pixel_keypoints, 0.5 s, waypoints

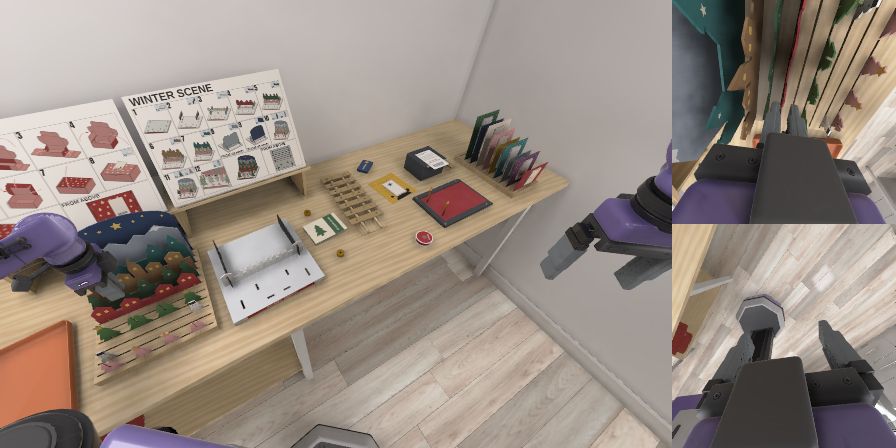R 372 71 397, 0 67 74, 99 12 -11, 94. L -526 160 644, 0 68 74, 49 64 -59, 13. Base. Camera 701, 0 -68 -74

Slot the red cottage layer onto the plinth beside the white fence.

R822486501 L261575564292620556292605555 B500500500
